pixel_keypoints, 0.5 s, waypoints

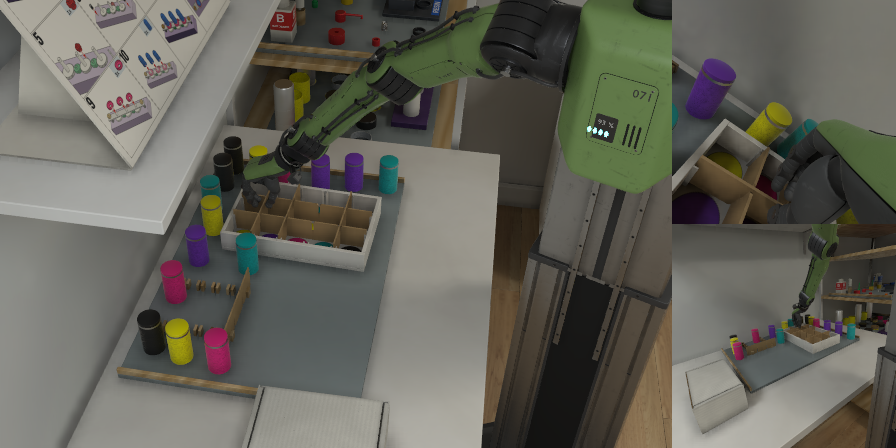R -162 -50 1887, -2 69 72, -95 -23 20, 13, tips 15 32 125, 23 60 125, 6 60 125, -10 40 66. Base. Camera 1293, 0 -75 -66

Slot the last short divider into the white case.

R413407460426468465408462465t500500500i500500500m501501500r500500500 B500500500
